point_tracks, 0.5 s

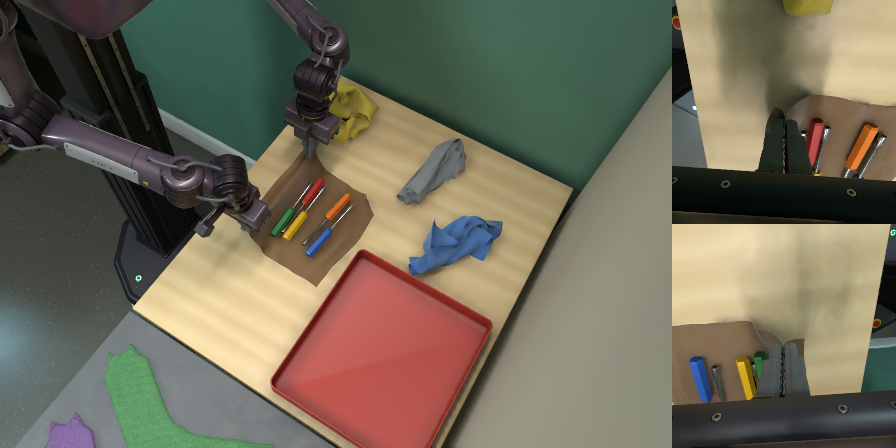R -182 4 1233, 3 41 91, -85 -48 24, 2. L -58 -165 1329, -8 55 83, 84 48 -24, 2. Base. Camera 1957, 2 -48 -88
0: (236.7, 199.2, 1.124)
1: (251.5, 227.3, 1.231)
2: (242.9, 222.3, 1.236)
10: (311.5, 111.0, 1.230)
11: (312.9, 151.4, 1.327)
12: (304.8, 147.0, 1.332)
base: (0.000, 0.000, 0.000)

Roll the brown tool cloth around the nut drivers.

0: (226.5, 199.1, 1.151)
1: (241.7, 226.3, 1.258)
2: (234.1, 221.9, 1.263)
10: (300.9, 113.1, 1.257)
11: (303.2, 152.3, 1.354)
12: (295.8, 148.4, 1.359)
